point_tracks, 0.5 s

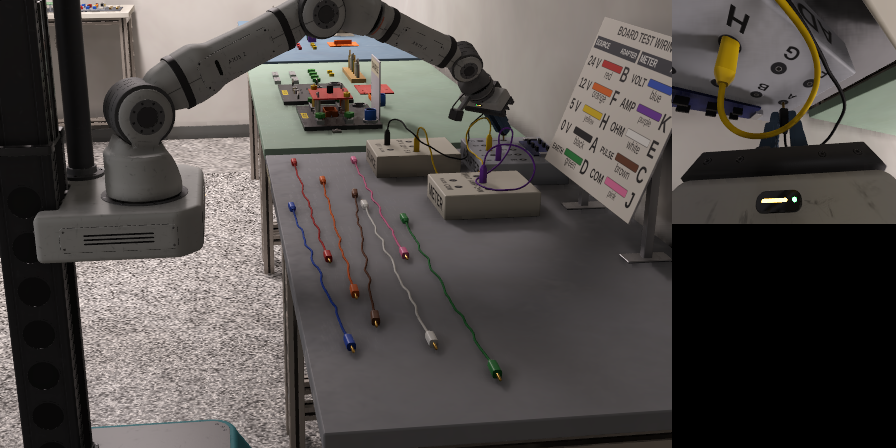R 384 -225 2255, 49 56 67, -69 -22 69, 13. Base. Camera 590, -1 -95 -32
0: (480.9, 91.9, 2.175)
1: (506.6, 126.9, 2.244)
2: (495.2, 124.8, 2.266)
base: (0.000, 0.000, 0.000)

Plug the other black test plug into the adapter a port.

0: (480.1, 101.8, 2.182)
1: (503.5, 136.1, 2.255)
2: (496.4, 134.7, 2.269)
